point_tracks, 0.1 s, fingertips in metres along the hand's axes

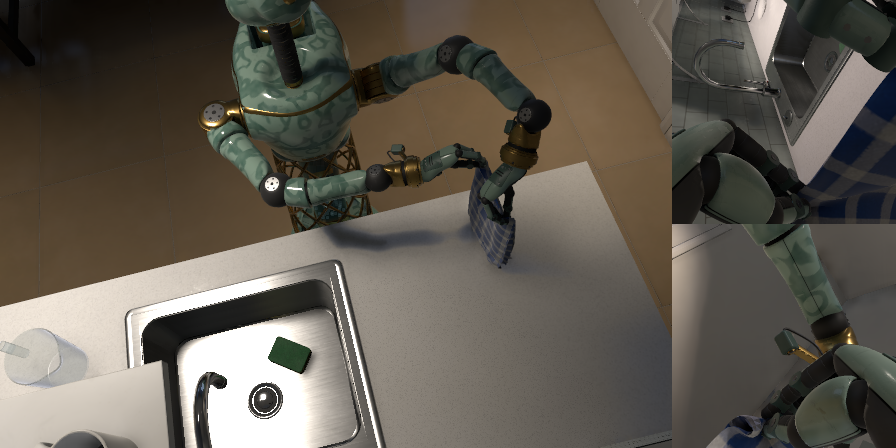R 282 -123 1125, 93 11 35, 36 -40 -84, 0, tips 11 33 105, 18 41 104, 5 43 105. L 311 -12 1071, 35 73 58, 86 -50 11, 0, tips 13 -29 104, 18 -40 105, 3 -38 106. Camera 2182, -11 -41 -91
0: (424.6, 151.6, 1.083)
1: (474.8, 163.4, 1.134)
2: (480.6, 158.4, 1.117)
3 thumb: (0.011, 0.033, 0.105)
4 index: (0.018, 0.041, 0.104)
5 middle: (0.005, 0.043, 0.105)
10: (488.0, 165.8, 1.001)
11: (504.9, 213.7, 1.072)
12: (496.2, 219.1, 1.070)
13 thumb: (0.013, -0.029, 0.104)
14 index: (0.018, -0.040, 0.105)
15 middle: (0.003, -0.038, 0.106)

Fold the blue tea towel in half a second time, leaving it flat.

0: (424.5, 151.5, 1.083)
1: (474.8, 163.3, 1.134)
2: (480.6, 158.3, 1.117)
3 thumb: (0.017, 0.066, 0.085)
4 index: (0.016, 0.022, 0.093)
5 middle: (0.004, 0.032, 0.099)
10: (488.0, 165.9, 1.001)
11: (505.1, 213.8, 1.072)
12: (496.1, 219.3, 1.070)
13 thumb: (0.017, -0.062, 0.087)
14 index: (0.015, -0.018, 0.092)
15 middle: (0.005, -0.027, 0.099)
